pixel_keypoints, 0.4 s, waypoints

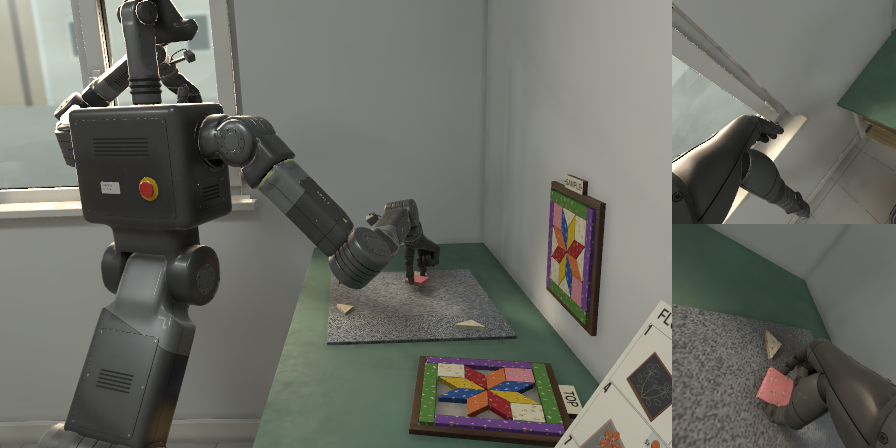R 222 140 1464, 5 97 24, 60 -22 77, 31, tips 15 13 124, 15 73 126, 7 44 71, -10 41 63, -21 39 57. L -426 -306 1583, 5 97 23, -39 23 -89, 96, tips 15 12 123, 21 -106 124, 4 -106 125, -13 -107 122, -28 -104 102. Base. Camera 527, -4 -97 -23

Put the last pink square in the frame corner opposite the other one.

R586524376581598387592591375t500504500i500496500m500500500r500500501l500500500 L350280499342345499367342499 B500500500
